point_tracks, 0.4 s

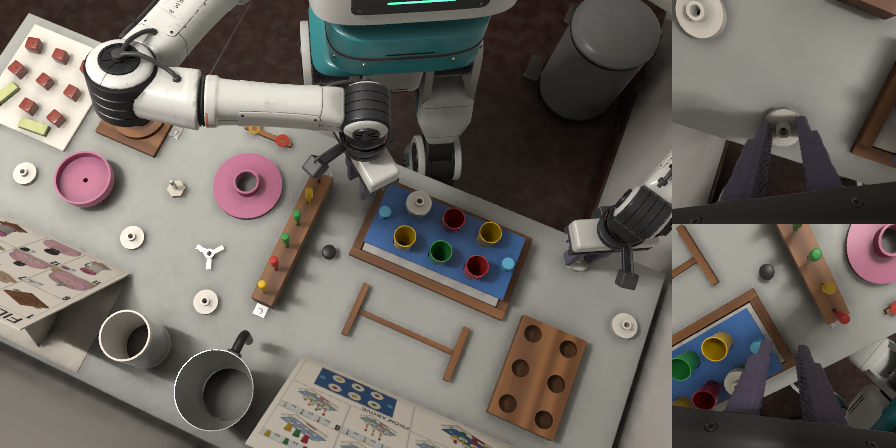R 41 -68 1089, 1 29 96, -47 -84 26, 28. L 437 59 1192, 1 29 96, -100 7 -1, 28. Base. Camera 1185, -1 -29 -96
0: (362.0, 153.0, 0.974)
1: (367.0, 193.9, 1.083)
2: (352.8, 169.7, 1.096)
10: (604.8, 238.1, 1.077)
11: (565.9, 256.9, 1.191)
12: (592.6, 255.1, 1.192)
base: (0.000, 0.000, 0.000)

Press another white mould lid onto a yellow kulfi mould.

0: (361.9, 153.1, 0.974)
1: (366.9, 194.0, 1.083)
2: (352.7, 169.8, 1.095)
10: (604.8, 238.1, 1.077)
11: (573.7, 256.4, 1.192)
12: (584.9, 255.6, 1.192)
